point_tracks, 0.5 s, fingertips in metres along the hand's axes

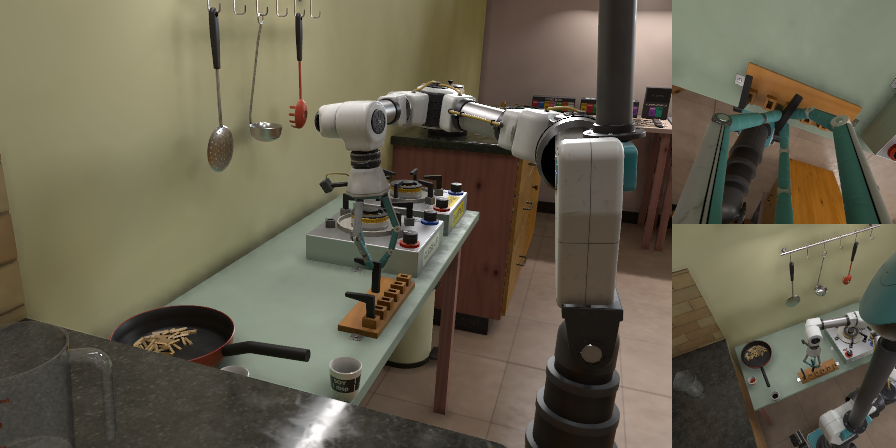R 76 80 1222, 8 96 28, 53 -28 80, 11, tips 0 -9 198, 10 7 201, -11 7 201. Camera 1357, 1 -95 -31
0: (367.9, 205.8, 1.188)
1: (368.1, 264.5, 1.210)
2: (375.2, 259.5, 1.234)
3 thumb: (0.000, -0.009, 0.198)
4 index: (0.010, 0.007, 0.201)
5 middle: (-0.011, 0.007, 0.201)

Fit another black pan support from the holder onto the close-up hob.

0: (363.9, 182.3, 1.261)
1: (361.8, 237.8, 1.286)
2: (373.5, 234.4, 1.303)
3 thumb: (0.000, 0.013, 0.189)
4 index: (0.000, -0.011, 0.195)
5 middle: (-0.001, -0.013, 0.194)
